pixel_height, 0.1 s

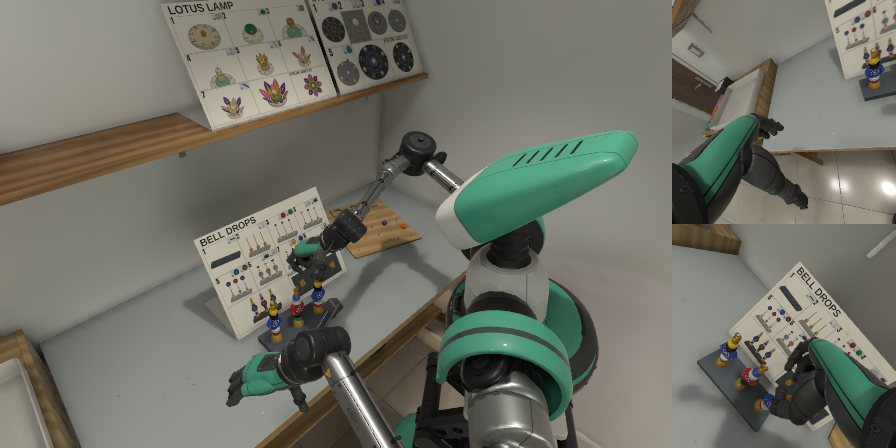R -75 700 782, -4 100 3, -88 -5 47, 13, tips 18 27 107, 17 67 108, 7 43 74, -10 40 66, -21 40 59. L -111 652 411, 1 100 -1, 95 -1 -31, 96, tips 15 12 123, 21 -106 124, 4 -106 125, -13 -107 122, -28 -104 102. Base. Camera 883, 0 56 83, 100 0 0

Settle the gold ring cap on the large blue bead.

R298277185498485498501t500500500i500501500m500501500r500500500l500500500 L272396231
